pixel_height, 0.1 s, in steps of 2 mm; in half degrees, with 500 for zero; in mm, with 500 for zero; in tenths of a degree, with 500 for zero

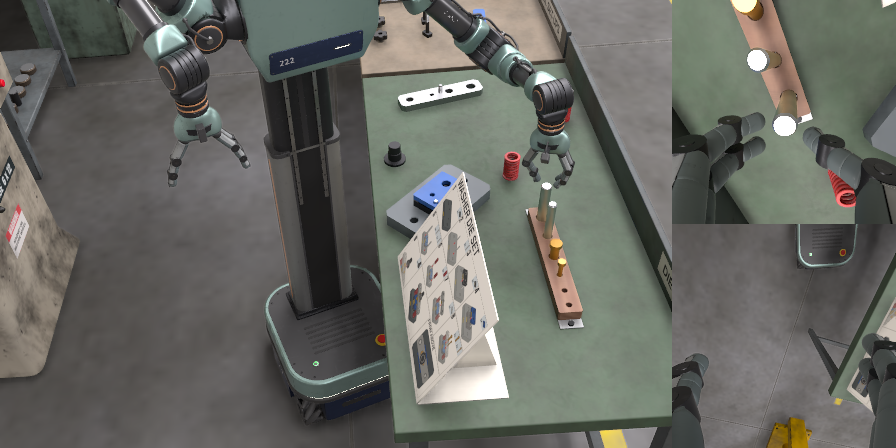R -327 998 1194, 0 100 0, 93 0 36, 126, tips 0 -75 146, 12 74 147, -12 74 147. L 417 1273 1420, 6 100 -2, -92 6 38, 32, tips 0 25 145, 12 -24 147, -12 -24 147. Base. Camera 2358, -5 70 71, 100 7 0

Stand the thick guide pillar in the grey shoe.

R208168680i500500500m500500500 L546180537500500500501t500500500i500500500m500500500 B500500500
